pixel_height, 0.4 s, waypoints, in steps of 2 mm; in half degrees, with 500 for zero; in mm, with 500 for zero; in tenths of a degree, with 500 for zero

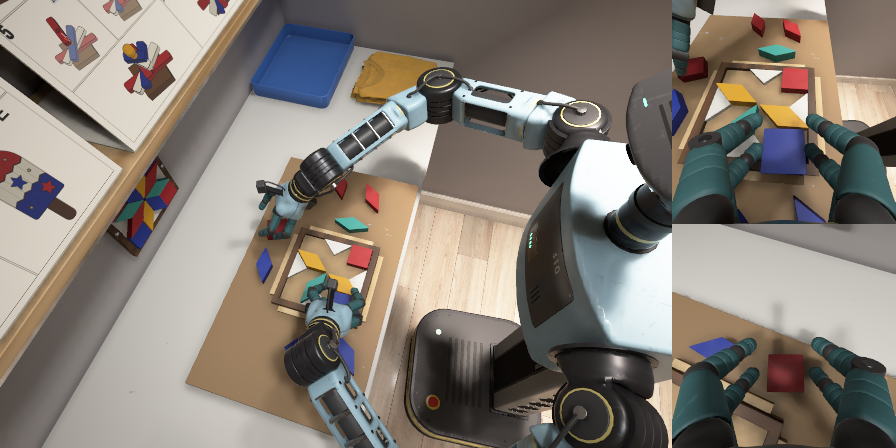R -189 817 484, -61 79 -5, -9 0 100, 56, tips 19 -36 131, 19 36 131, -19 36 131, -19 -36 131. L -27 803 287, 16 70 70, 97 0 -23, 44, tips 19 30 131, 19 -30 131, -19 -31 131, -19 31 131. Base. Camera 1743, -3 87 50, 100 4 0

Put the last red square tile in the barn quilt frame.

R269220461500501500501t500500500i500500500r500500500 L343295466500508500501t500500500i500500500m500506499r500494499
